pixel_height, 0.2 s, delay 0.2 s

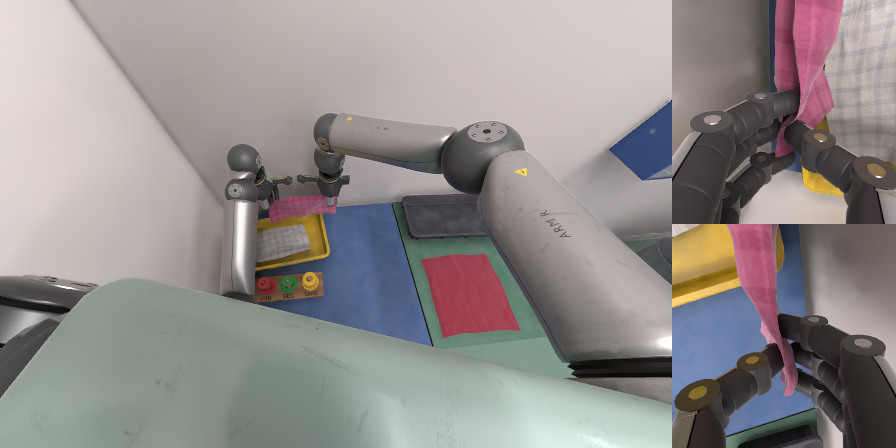R -20 606 480, -2 97 25, -3 -25 97, 0, tips 0 -7 143, 23 2 145, 0 10 148, -23 8 145. L -224 608 471, -2 97 25, 4 25 -97, 0, tips 0 9 142, 23 2 145, 0 -9 147, -23 3 144. Base. Camera 776, 0 85 52, 100 0 0

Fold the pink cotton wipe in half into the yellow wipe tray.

R329196170t500507497i500498499m500489496r500500500 L269198168500500500499t500496498i500501499m500507498r500500500 B500500503
